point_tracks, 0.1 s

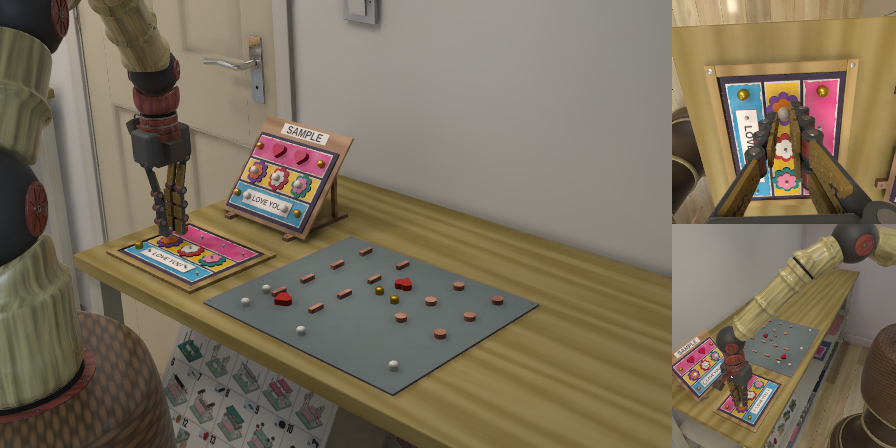R -294 0 1754, 3 92 39, 70 -30 65, 13. Base. Camera 716, -3 -92 -39
0: (162.3, 158.8, 1.707)
1: (161.4, 225.6, 1.743)
2: (176.4, 220.0, 1.765)
base: (0.000, 0.000, 0.000)

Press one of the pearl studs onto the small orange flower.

0: (163.0, 162.3, 1.708)
1: (165.1, 227.9, 1.749)
2: (174.2, 224.4, 1.762)
